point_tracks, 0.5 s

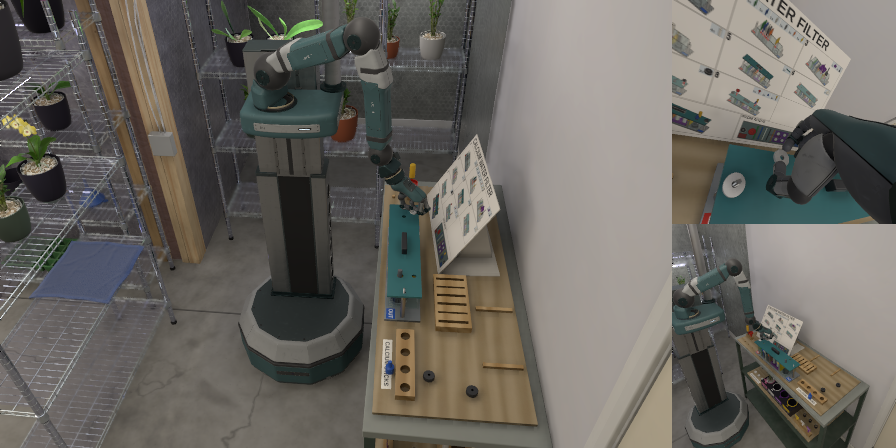R 251 -35 1770, 6 72 69, 83 35 -44, 10, tips 17 29 106, 18 63 108, 6 44 67. Base. Camera 1236, -3 -77 -63
0: (413.8, 183.5, 1.687)
1: (408.4, 210.6, 1.776)
2: (416.7, 213.7, 1.763)
3: (0.017, 0.029, 0.106)
4: (0.018, 0.063, 0.108)
5: (0.006, 0.044, 0.067)
base: (0.000, 0.000, 0.000)

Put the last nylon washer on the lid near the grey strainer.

0: (413.5, 181.5, 1.666)
1: (408.6, 209.1, 1.755)
2: (416.1, 212.2, 1.742)
3: (0.017, 0.029, 0.105)
4: (0.019, 0.061, 0.107)
